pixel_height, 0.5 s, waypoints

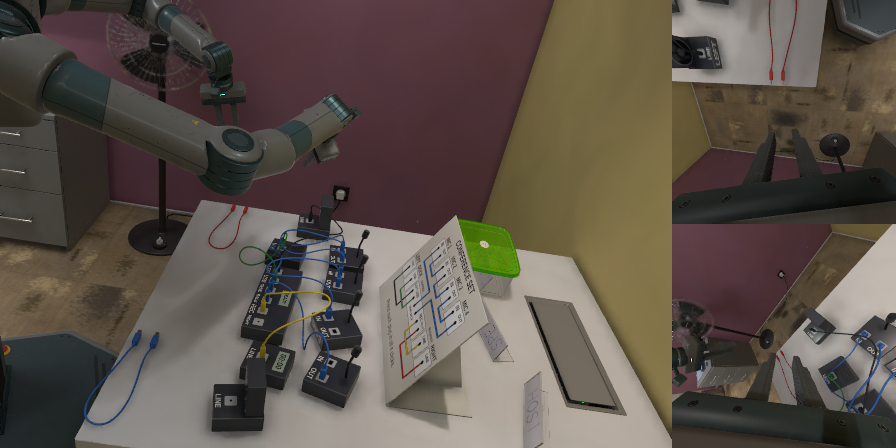R 14 629 1392, -18 72 67, 48 66 -58, 30. L -225 720 1688, 16 96 24, -98 19 -11, 30. Base. Camera 949, 8 51 86, 99 -15 0

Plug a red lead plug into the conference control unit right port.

R285145309525455429500 L228171134569511521500 B500500500
